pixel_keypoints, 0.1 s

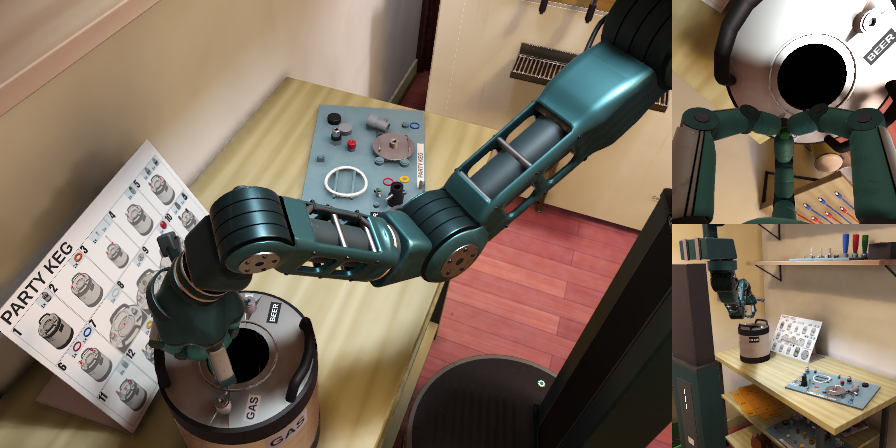R -147 162 699, 0 68 73, 100 1 -2, 8, tips 0 -12 136, 11 6 136, -11 6 136. Base. Camera 1705, 0 -68 -73

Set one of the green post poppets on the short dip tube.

R365656472373740474390738476t500502499i497498498m503498498
